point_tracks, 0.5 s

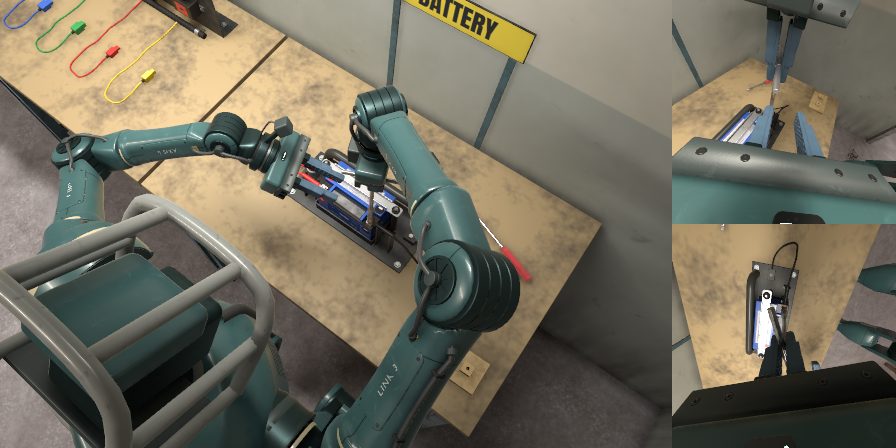R 68 -75 907, 3 39 92, -26 89 -37, 7. L -4 -67 927, 88 40 26, -30 88 -36, 30. Base. Camera 1861, -4 -39 -92
0: (376.5, 144.5, 0.797)
1: (375.4, 174.2, 0.912)
2: (371.9, 187.5, 0.902)
10: (272.2, 156.9, 0.896)
11: (328.3, 197.8, 0.918)
12: (336.7, 174.0, 0.936)
base: (0.000, 0.000, 0.000)

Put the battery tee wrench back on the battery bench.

0: (376.3, 144.6, 0.797)
1: (375.3, 176.1, 0.911)
2: (371.8, 185.6, 0.903)
10: (272.1, 156.8, 0.896)
11: (328.3, 197.7, 0.918)
12: (336.6, 174.0, 0.936)
